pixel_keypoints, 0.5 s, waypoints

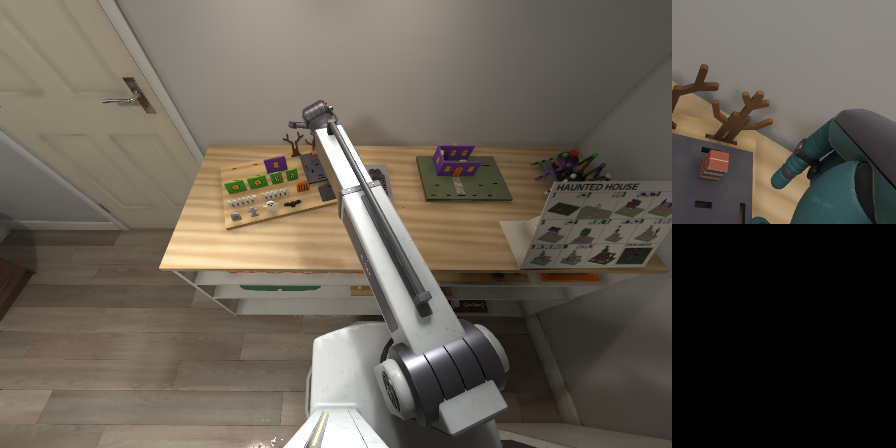R -49 -296 962, 0 55 83, 19 -82 54, 7, tips 22 26 122, 21 69 123, 6 29 74, -8 26 70, -17 29 63. Base. Head 0 57. Camera 799, 0 -54 -84

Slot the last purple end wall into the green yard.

R431349516437392519437388512t500500500i500500500m500500500r500499498l501501501 B500500500
